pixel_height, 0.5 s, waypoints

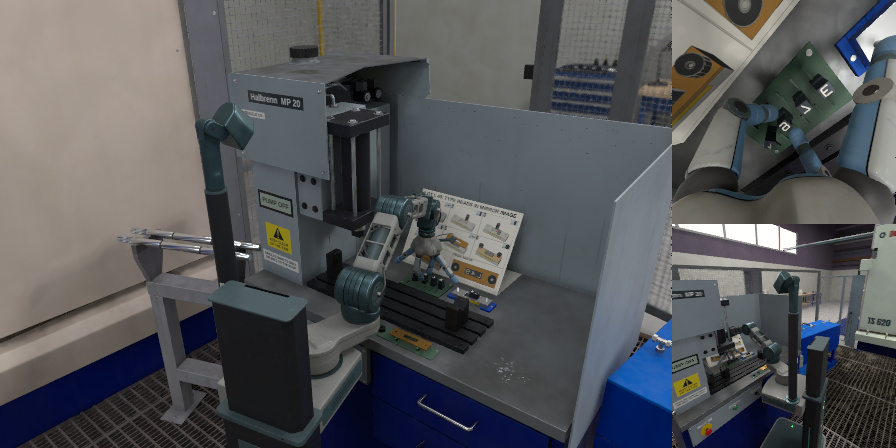R 287 1001 1726, -1 100 0, -66 -1 -75, 28, tips 0 -24 157, 124 0 138, 0 23 157, -124 0 138. Base. Camera 1034, -2 42 91, 100 4 0

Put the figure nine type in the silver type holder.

R424273033500500500479t500512498i498500502m500485496r501500501 B500500500
